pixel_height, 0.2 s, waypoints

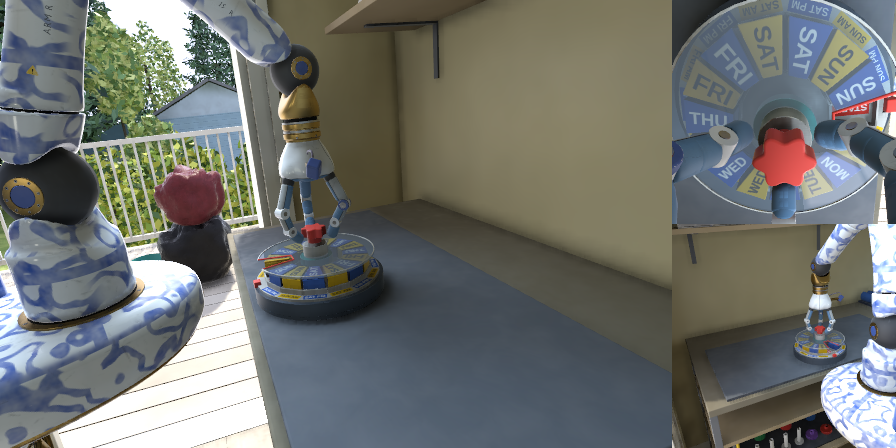R -57 196 633, 0 100 0, -95 0 31, 48, tips 0 -32 146, 28 16 146, -28 16 147. Base. Camera 318, -3 29 96, 100 10 0

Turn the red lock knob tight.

R313228122500500500498t500502500i499499500m502499500 B500500500
